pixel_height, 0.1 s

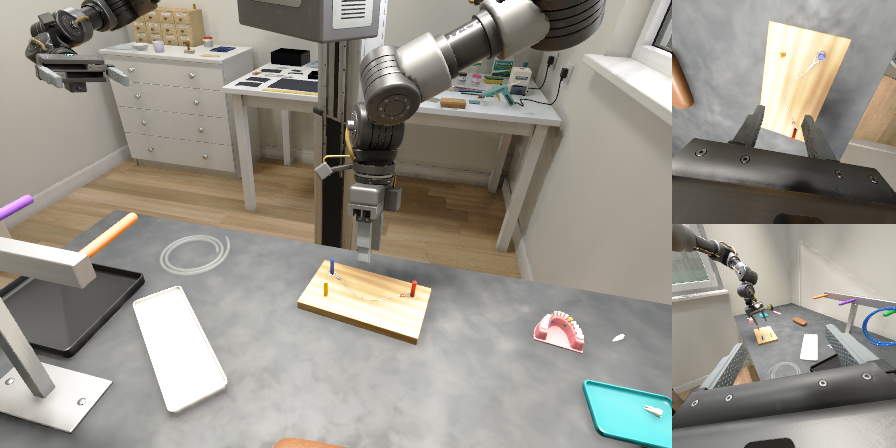R -475 204 799, 75 7 -66, -65 -14 -75, 110. L 69 411 542, 0 97 -26, 38 24 90, 52. Camera 527, 1 55 83, 100 -3 0

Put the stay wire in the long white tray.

R091079323 L368252110502500500464
